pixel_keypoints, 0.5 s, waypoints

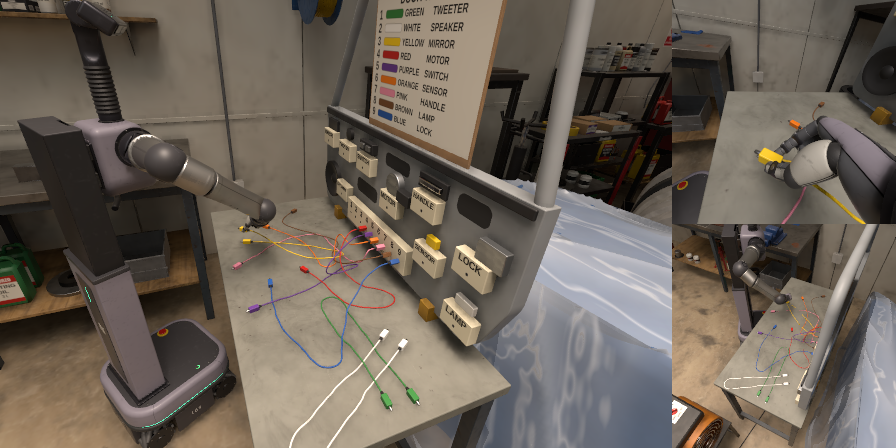R -304 15 1164, -63 60 49, 26 -44 86, 2, tips 14 28 104, 13 49 105, 5 38 53, -8 37 47. Base. Camera 673, 3 -88 -48

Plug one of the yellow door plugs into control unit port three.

R444477467432503504435502494t501518494i503483493m500500500r500500500 B500500500
